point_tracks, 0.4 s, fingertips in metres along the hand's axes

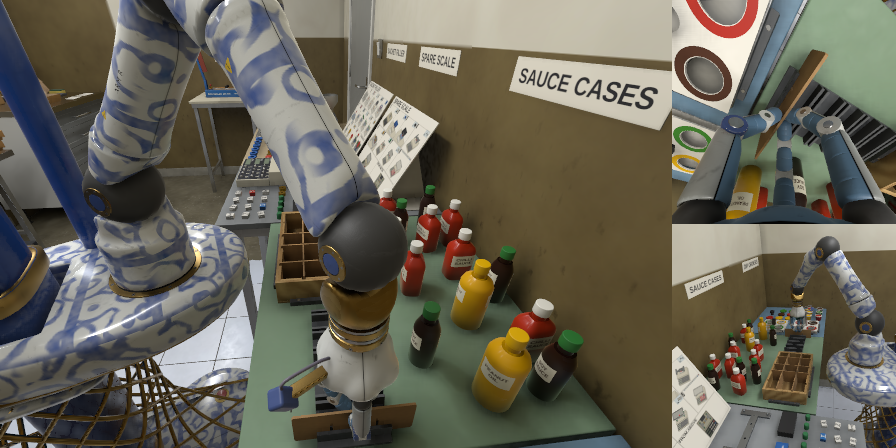R 23 233 387, 0 85 52, -10 -52 85, 5, tips 0 -12 147, 9 5 147, -9 6 147. Base. Camera 465, 0 -85 -53
0: (356.2, 345.8, 0.325)
1: (354.6, 417.4, 0.377)
2: (351.5, 396.7, 0.398)
3 thumb: (0.000, -0.012, 0.147)
4 index: (0.009, 0.005, 0.147)
5 middle: (-0.009, 0.006, 0.147)
base: (0.000, 0.000, 0.000)

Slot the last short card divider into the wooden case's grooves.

0: (353.0, 311.1, 0.327)
1: (351.5, 384.8, 0.381)
2: (349.2, 369.9, 0.398)
3 thumb: (0.000, 0.001, 0.141)
4 index: (-0.004, -0.003, 0.139)
5 middle: (0.005, -0.003, 0.138)
